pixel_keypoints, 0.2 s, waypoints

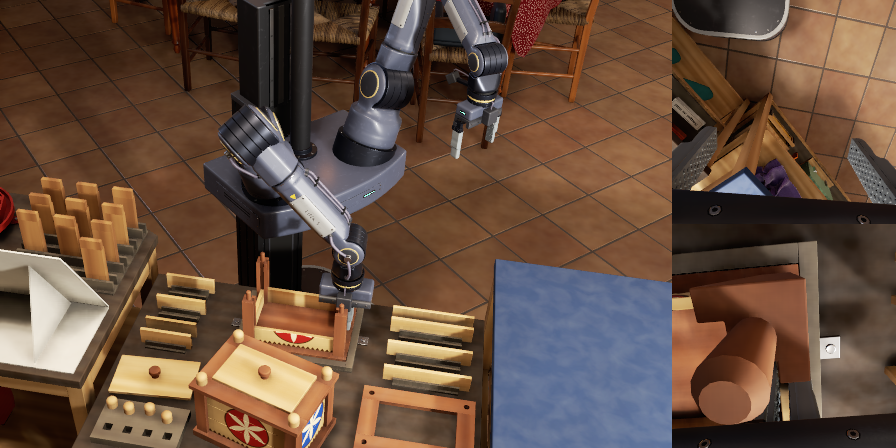R 18 217 1833, -5 78 62, 99 14 -9, 7. L 326 -190 1994, -5 79 62, 77 -36 52, 110. Base. Camera 1350, 4 -79 -62

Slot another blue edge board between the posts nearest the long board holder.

R510585500498644501516648500 L642315500 B500500500
